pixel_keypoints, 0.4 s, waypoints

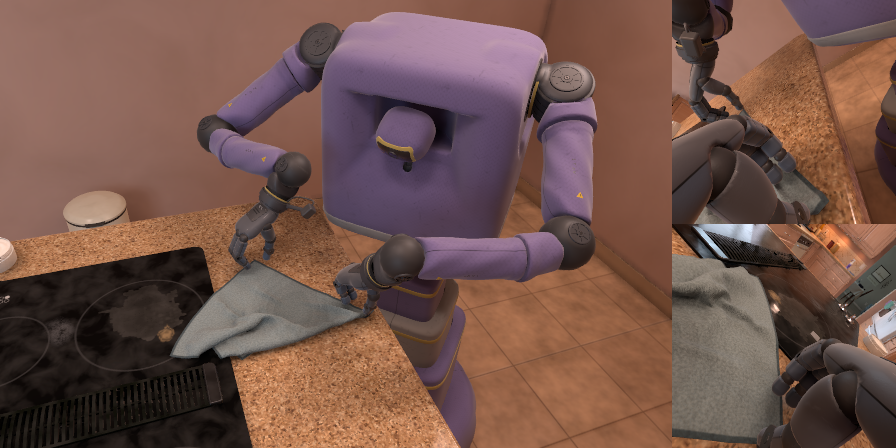R -166 70 1099, -3 81 58, -87 27 -42, 31, tips 17 17 106, 26 63 107, 7 63 107. L 42 148 1005, -3 81 58, 71 43 -56, 29, tips 17 -18 105, 26 -63 106, 7 -63 106. Camera 732, 3 -81 -58

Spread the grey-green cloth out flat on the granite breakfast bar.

R416486508431551508408562508t500499500i500500499m500500500 L525551510532635507511612510t500500500i500500500m500500500
